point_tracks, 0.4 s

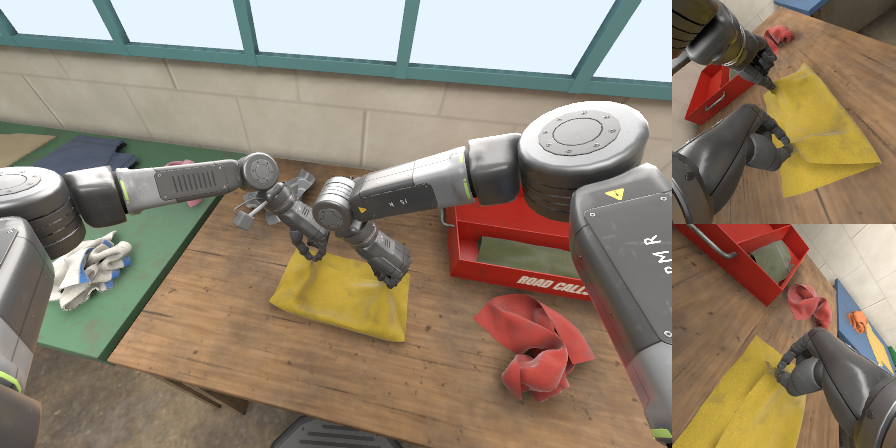R 104 114 594, -2 72 69, 97 17 -15, 0, tips 16 40 122, 17 54 123, 6 45 63, -10 43 56, -22 42 51. L -55 73 628, -2 72 69, -97 -17 15, 0, tips 16 -42 122, 16 -56 124, 7 -45 63, -10 -43 56, -22 -42 51. Base. Head 4 46. Camera 1378, 0 -66 -75
0: (392.8, 238.2, 0.510)
1: (379.1, 275.6, 0.595)
2: (388.5, 277.4, 0.592)
3: (0.016, 0.040, 0.122)
4: (0.017, 0.054, 0.123)
5: (0.006, 0.045, 0.063)
6: (-0.010, 0.043, 0.056)
7: (-0.022, 0.042, 0.051)
10: (307.9, 216.1, 0.544)
11: (306.3, 254.4, 0.629)
12: (314.9, 256.1, 0.626)
13: (0.016, -0.042, 0.122)
14: (0.016, -0.056, 0.124)
15: (0.007, -0.045, 0.063)
16: (-0.010, -0.043, 0.056)
17: (-0.022, -0.042, 0.051)
base: (0.000, 0.000, 0.000)
head: (0.070, 0.804)

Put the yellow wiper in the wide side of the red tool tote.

0: (392.5, 235.4, 0.536)
1: (379.7, 270.2, 0.624)
2: (388.7, 271.9, 0.621)
3: (0.018, 0.062, 0.112)
4: (0.021, 0.033, 0.113)
10: (310.6, 216.0, 0.568)
11: (309.6, 251.6, 0.656)
12: (317.8, 253.1, 0.653)
13: (0.018, -0.063, 0.113)
14: (0.020, -0.034, 0.113)
15: (0.007, -0.044, 0.063)
16: (-0.011, -0.043, 0.056)
17: (-0.021, -0.041, 0.051)
head: (0.072, 0.804)
